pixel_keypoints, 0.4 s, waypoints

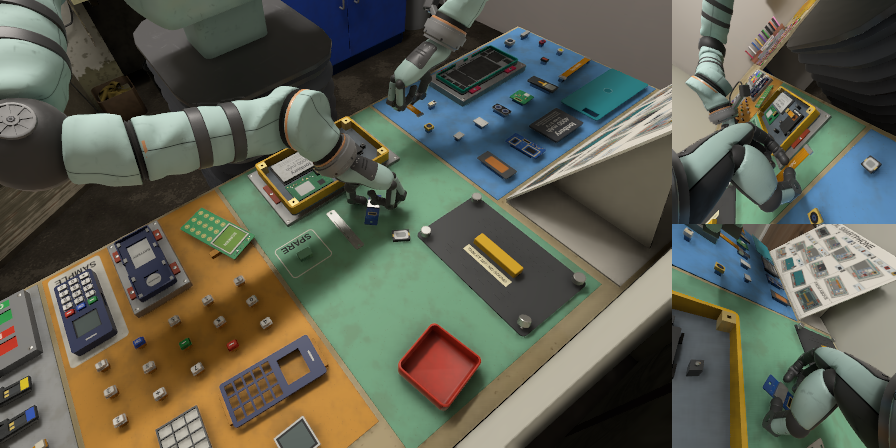R 62 -29 639, 8 59 80, 97 12 -19, 14, tips 14 21 91, 15 58 91, 6 37 60. L 124 -200 685, 9 59 80, 82 -50 28, 1, tips 15 -28 91, 16 -46 92, 5 -36 58. Base. Camera 500, -9 -59 -80

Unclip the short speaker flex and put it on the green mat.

R536376477528460480546463481t500502500i500498500m500500502 L574228500573324499566329501t501495498i501505497m500500500 B500500500
